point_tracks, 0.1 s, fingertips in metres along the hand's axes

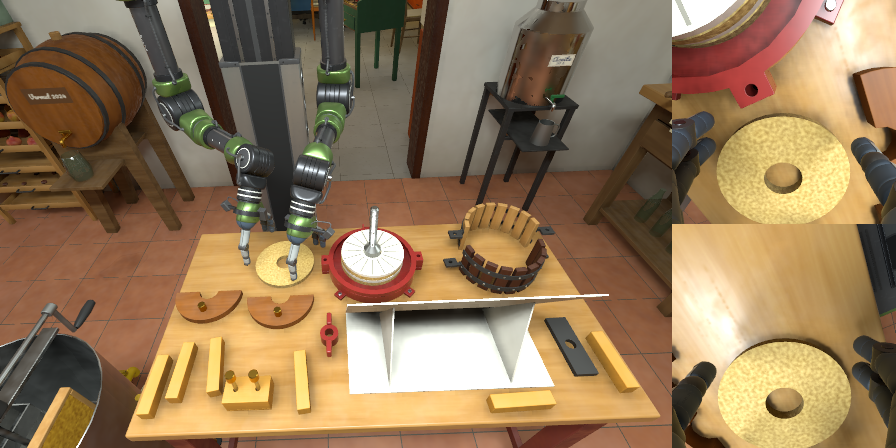R -217 52 932, 2 72 69, 30 -67 68, 112, tips 0 -65 146, 12 64 147, -12 64 146. L -77 89 886, 6 73 68, -47 62 -63, 112, tips 0 65 146, 12 -64 147, -12 -64 147. Base. Camera 730, -3 -73 -68
0: (248.5, 209.5, 0.849)
1: (245.6, 259.3, 0.887)
2: (267.3, 225.9, 0.977)
3 thumb: (0.000, -0.065, 0.146)
4 index: (0.012, 0.064, 0.147)
5 middle: (-0.012, 0.064, 0.146)
10: (300.1, 223.4, 0.804)
11: (292.3, 274.3, 0.845)
12: (318.5, 240.3, 0.927)
13 thumb: (0.000, 0.065, 0.146)
14 index: (0.012, -0.064, 0.147)
15 middle: (-0.012, -0.064, 0.147)
base: (0.000, 0.000, 0.000)

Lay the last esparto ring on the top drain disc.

0: (250.1, 213.8, 0.859)
1: (247.2, 262.7, 0.897)
2: (268.5, 229.4, 0.987)
3 thumb: (0.000, -0.065, 0.145)
10: (300.7, 227.9, 0.815)
11: (292.9, 278.0, 0.855)
12: (318.8, 244.0, 0.938)
